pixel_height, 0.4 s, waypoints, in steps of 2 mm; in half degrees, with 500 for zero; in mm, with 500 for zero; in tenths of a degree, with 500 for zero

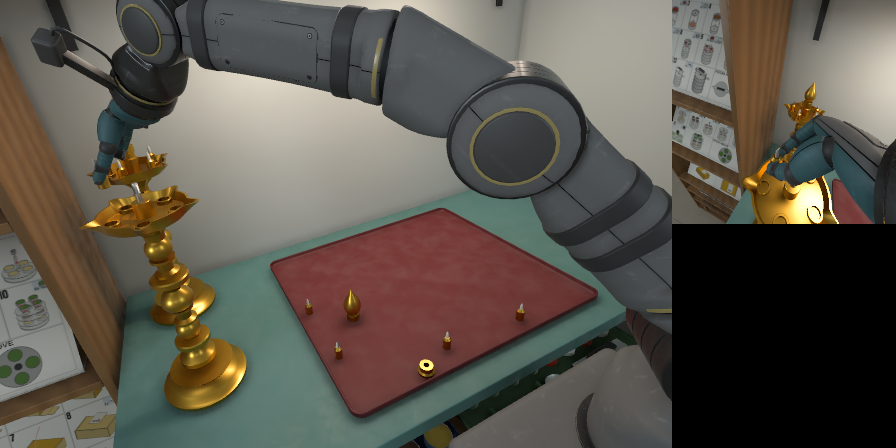R -302 128 430, -52 82 -23, -40 0 92, 4, tips 14 27 105, 13 50 105, 6 37 54. Base. Camera 1378, -5 47 88, 100 10 0

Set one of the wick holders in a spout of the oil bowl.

R104203605500501500497t500507498i501493498m500500501 B500500500
